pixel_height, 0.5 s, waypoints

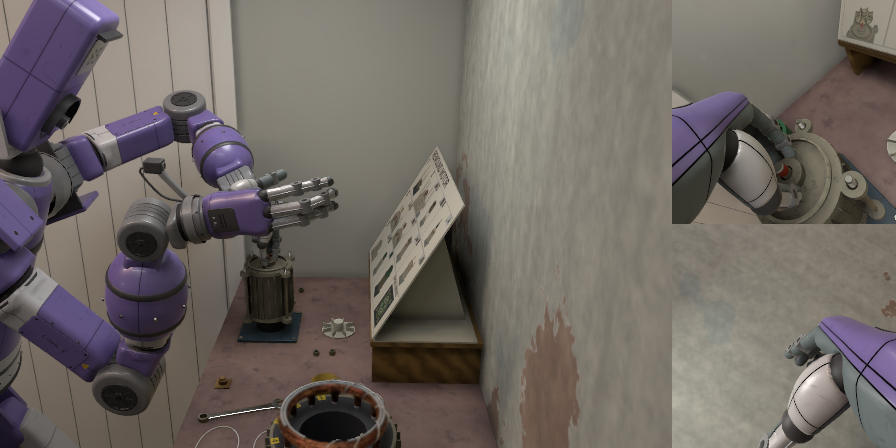R -49 258 861, 79 -17 59, 58 -10 -81, 96, tips 15 -12 123, 21 106 124, 4 106 125, -13 107 122. L -152 571 1319, 1 100 1, -22 1 -98, 26, tips 14 -25 124, 24 -65 125, 6 -66 125, -10 -43 56. Base. Camera 747, 0 35 94, 100 0 0

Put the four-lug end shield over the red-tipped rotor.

R300180489500500500500t500500500 L267253185501500500507t500504500i500496500m500496501r500500500
